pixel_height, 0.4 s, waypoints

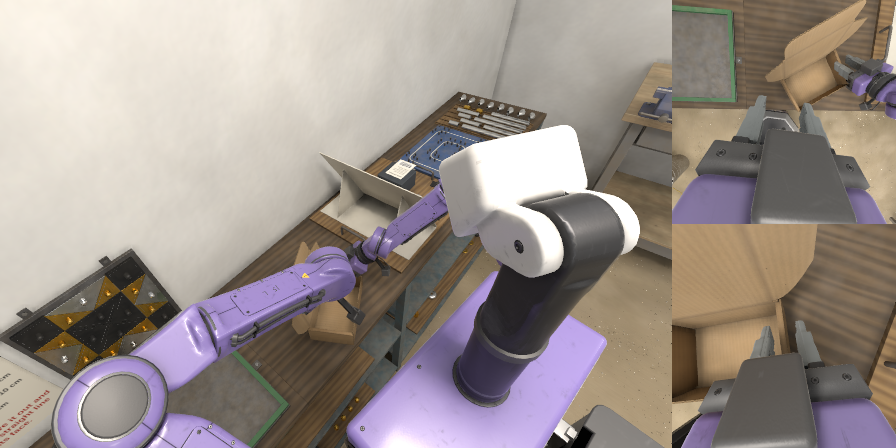R -69 901 657, -65 75 11, 17 0 99, 33. L -113 664 411, -28 90 33, 76 0 65, 50. Base. Camera 976, -6 72 69, 100 9 0

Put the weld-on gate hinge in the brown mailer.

R348255137495500471517 L311298312500500500500 B500500500
